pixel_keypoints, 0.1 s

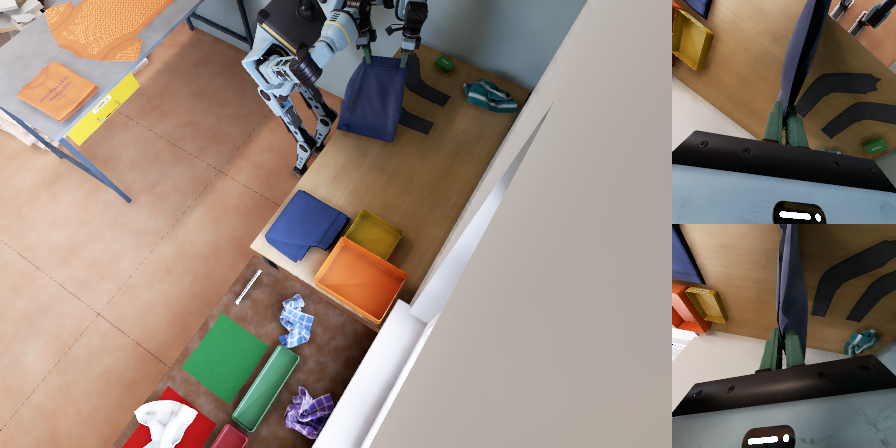R 136 -674 1677, 25 63 74, 26 -78 57, 7. L 272 -650 1663, -9 59 80, 17 -79 60, 6. Base. Camera 1725, -3 -39 -92

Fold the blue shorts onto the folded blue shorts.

R524206490530252491531249487 L572208494566252490565254494 B500500500
